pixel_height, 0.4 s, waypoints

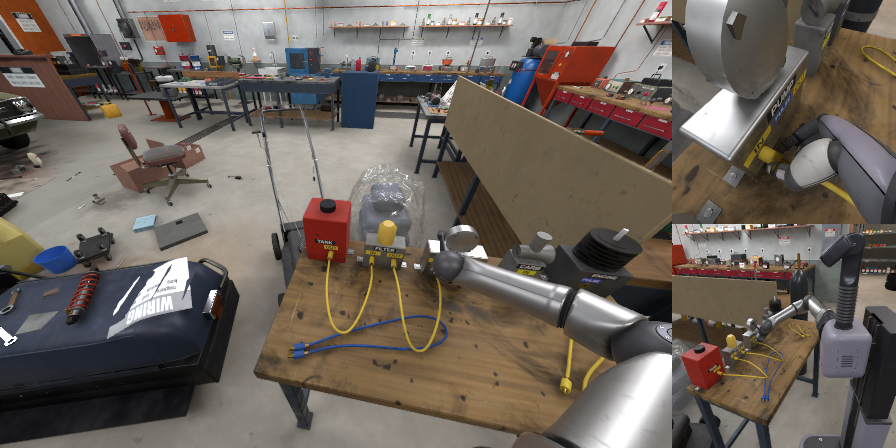R 314 558 450, -21 73 65, 92 37 -11, 4, tips 10 28 103, 13 51 105, 5 38 53, -8 36 47. Base. Camera 614, 0 64 77, 100 0 0

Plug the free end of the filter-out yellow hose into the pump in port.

R436270053502499505496t505526488i505473486m500500500r500500500 B500500501
